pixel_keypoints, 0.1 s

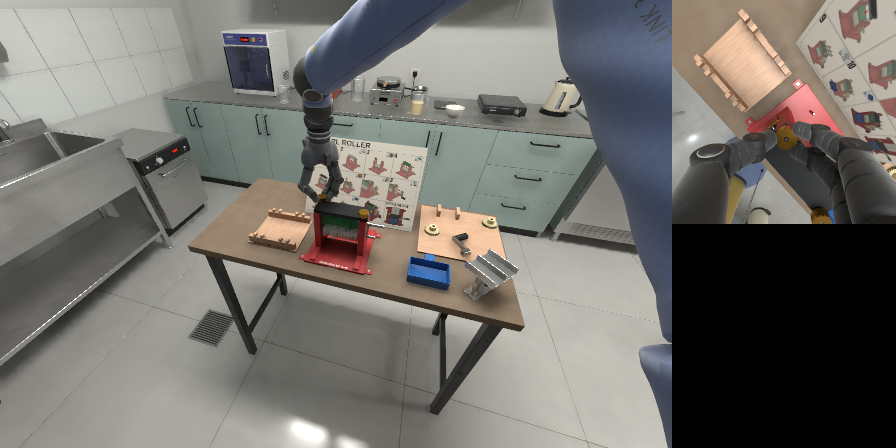R -46 -91 833, -1 77 64, 85 -33 41, 17, tips 0 -20 175, 15 20 177, -15 18 177. Base. Head 2 39. Camera 649, 0 -77 -63

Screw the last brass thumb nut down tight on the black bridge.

R483402501481456509487455493t500522490i500481492m500485494 B500500500
